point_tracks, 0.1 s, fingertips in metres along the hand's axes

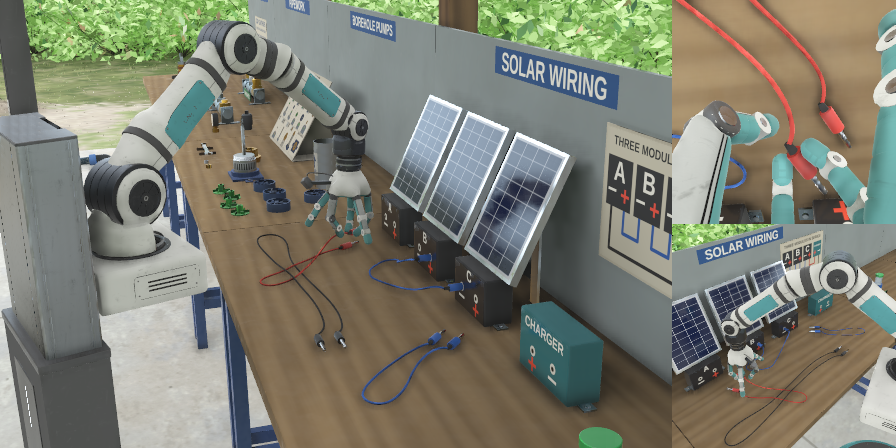R 27 16 2078, -2 96 26, 73 -17 66, 27, tips 0 -21 145, 100 -33 139, 14 17 146, -14 16 146, -104 -34 137. Base. Camera 719, -3 -95 -31
0: (347.3, 180.3, 2.047)
1: (339.1, 231.4, 2.063)
2: (353.2, 228.1, 2.094)
3 thumb: (0.000, -0.021, 0.145)
4 index: (0.100, -0.033, 0.139)
5 middle: (0.014, 0.017, 0.146)
6 ring: (-0.014, 0.016, 0.146)
7 little: (-0.104, -0.034, 0.137)
base: (0.000, 0.000, 0.000)

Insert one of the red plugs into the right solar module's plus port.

0: (347.1, 179.1, 2.047)
1: (339.5, 230.0, 2.064)
2: (352.3, 227.0, 2.092)
4 index: (0.097, -0.031, 0.141)
5 middle: (0.011, 0.015, 0.145)
6 ring: (-0.011, 0.014, 0.145)
